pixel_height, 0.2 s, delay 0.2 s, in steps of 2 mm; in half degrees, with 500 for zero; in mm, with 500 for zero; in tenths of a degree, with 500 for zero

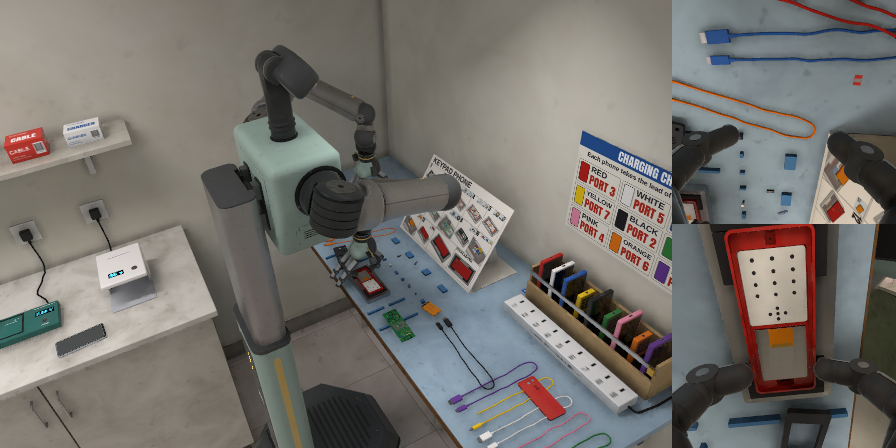R -29 1179 1334, -4 100 0, -91 -4 -42, 41, tips 0 -30 129, 23 102 129, 0 28 131, -23 102 130. L 14 1074 1647, 0 100 1, 90 0 43, 64, tips 0 41 140, 23 -101 130, 0 -40 141, -23 -103 129. Base. Camera 2066, -6 59 81, 99 10 0

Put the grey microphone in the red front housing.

R368276445499552499478t500513500i500500500m500487500r500500499 L369193496500500500499t500500500i500499499m500499500r500500500 B500500500
